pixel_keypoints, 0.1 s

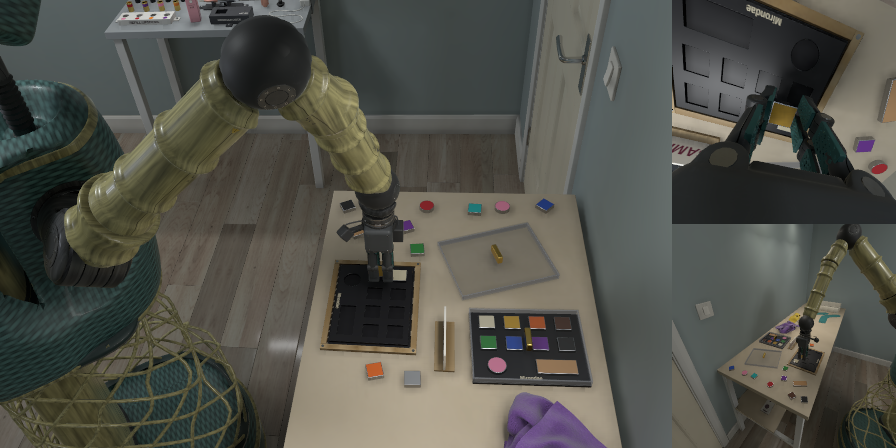R 98 93 1437, 8 71 70, 10 -70 70, 31. Base. Camera 1136, -9 -71 -69

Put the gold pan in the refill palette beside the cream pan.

R553523491554593492556570489 B500500500
